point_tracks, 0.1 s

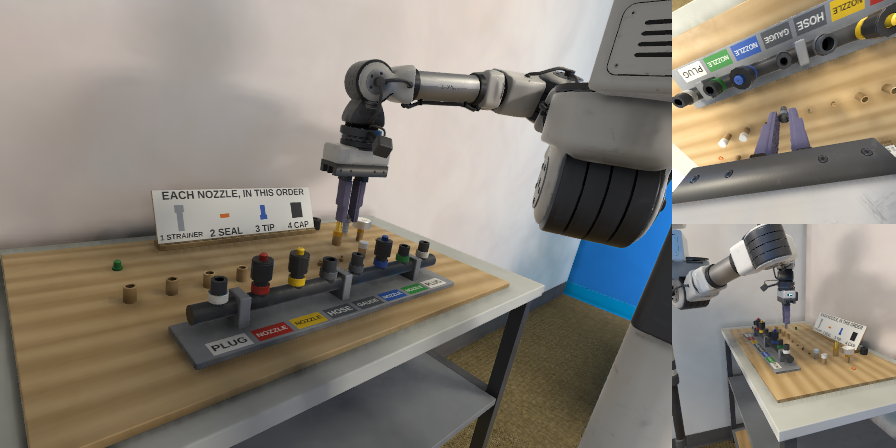R 20 -17 697, -15 95 28, -82 5 -58, 15. Base. Camera 312, 14 -95 -28
0: (357.4, 145.6, 0.662)
1: (354.1, 213.3, 0.707)
2: (338.4, 214.0, 0.687)
base: (0.000, 0.000, 0.000)

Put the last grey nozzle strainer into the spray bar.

0: (391.0, 142.2, 0.671)
1: (384.2, 209.2, 0.715)
2: (372.8, 210.3, 0.694)
